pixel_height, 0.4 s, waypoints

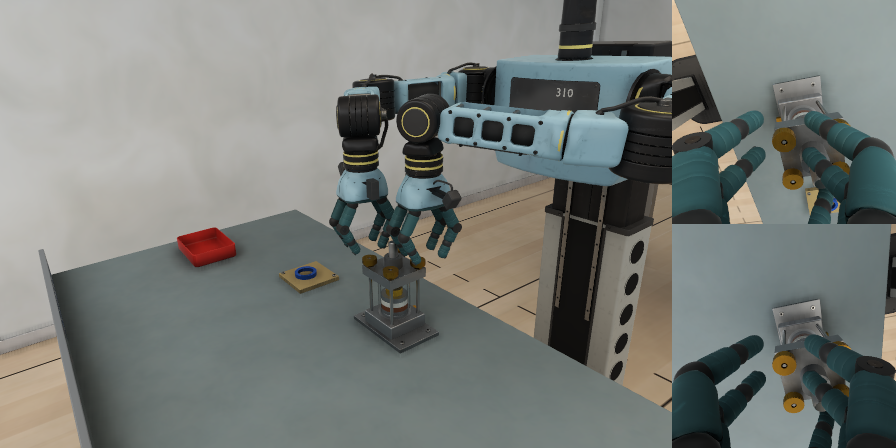R 29 362 824, 0 100 0, 93 0 37, 34, tips 19 -25 131, 19 25 131, -19 25 131, -19 -25 131. L 126 362 772, 0 100 0, -93 0 -37, 34, tips 19 25 131, 19 -25 131, -19 -25 131, -19 25 131. Base. Camera 530, -2 37 93, 100 6 0

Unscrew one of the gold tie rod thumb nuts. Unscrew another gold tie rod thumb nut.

R364251144500499500488t500505500i500492499m500492499r500508499 L423262143500499500487t500494500i500509499m500509499r500492499 B500500500
